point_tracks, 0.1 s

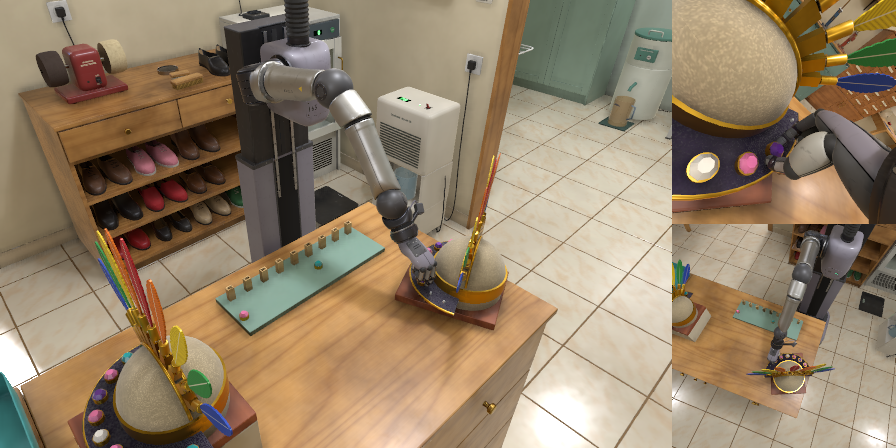R 207 132 1130, 8 78 62, 57 48 -67, 11, tips 12 22 104, 13 53 105, 5 38 53, -9 36 47. Base. Camera 839, -1 -81 -58
0: (423.7, 240.3, 1.055)
1: (417.6, 275.0, 1.140)
2: (426.5, 282.1, 1.120)
3: (0.012, 0.022, 0.104)
4: (0.013, 0.053, 0.105)
5: (0.005, 0.038, 0.053)
6: (-0.009, 0.036, 0.047)
base: (0.000, 0.000, 0.000)

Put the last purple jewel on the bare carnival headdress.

0: (423.7, 240.4, 1.056)
1: (417.2, 274.7, 1.142)
2: (426.9, 282.5, 1.119)
3: (0.012, 0.020, 0.104)
4: (0.013, 0.056, 0.105)
5: (0.005, 0.038, 0.052)
